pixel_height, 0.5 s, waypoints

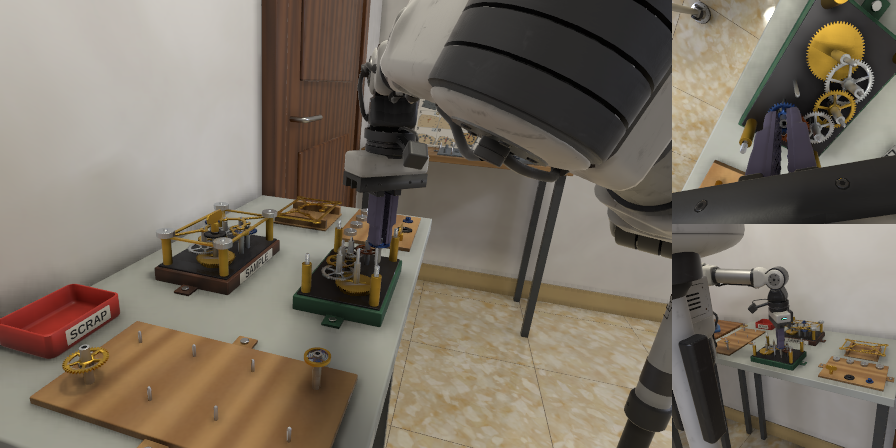R 76 213 576, 0 100 0, -88 0 -47, 8. Base. Camera 294, 2 33 94, 100 -6 0

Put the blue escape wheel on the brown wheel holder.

R378204136500501500499 B500500500
